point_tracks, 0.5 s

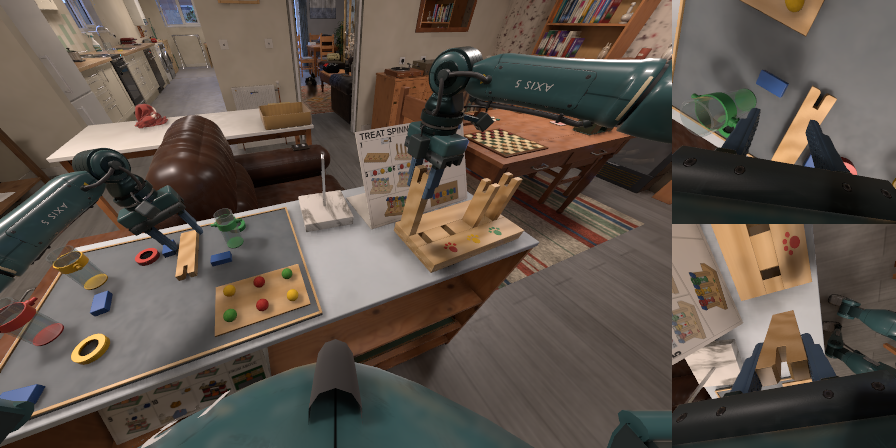R 184 -81 488, -1 74 67, 36 63 -69, 44. L -377 33 559, 25 66 70, -79 56 -24, 58. Base. Camera 1348, 0 -74 -67
0: (436.5, 129.3, 0.408)
1: (410.6, 178.5, 0.510)
2: (428.8, 193.5, 0.466)
10: (142.9, 200.8, 0.475)
11: (168.9, 245.2, 0.549)
12: (198.8, 227.2, 0.569)
base: (0.000, 0.000, 0.000)

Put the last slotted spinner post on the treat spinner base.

0: (488.0, 123.7, 0.461)
1: (457.0, 170.1, 0.560)
2: (474.3, 180.7, 0.523)
10: (142.2, 197.8, 0.498)
11: (153.6, 239.2, 0.571)
12: (187.3, 230.6, 0.591)
